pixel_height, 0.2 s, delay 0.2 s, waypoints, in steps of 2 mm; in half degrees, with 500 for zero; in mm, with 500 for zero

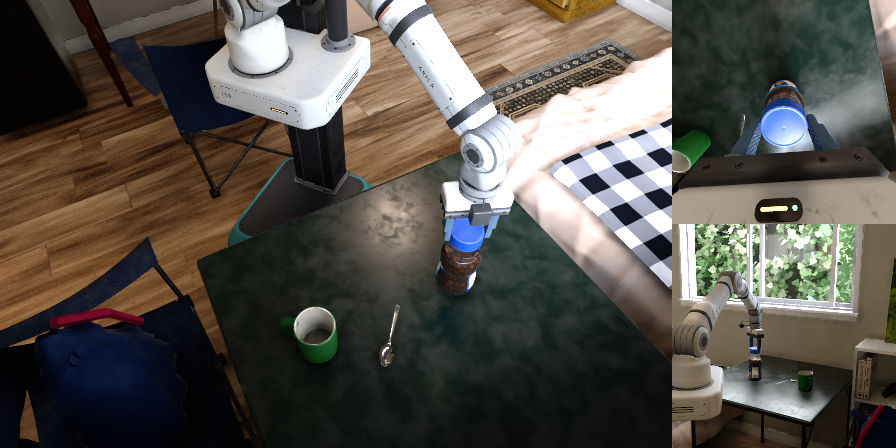R 201 728 521, 0 100 0, 100 0 4, 64. Camera 1610, -5 80 60, 100 6 0

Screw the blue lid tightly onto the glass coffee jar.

R465233437500500500488
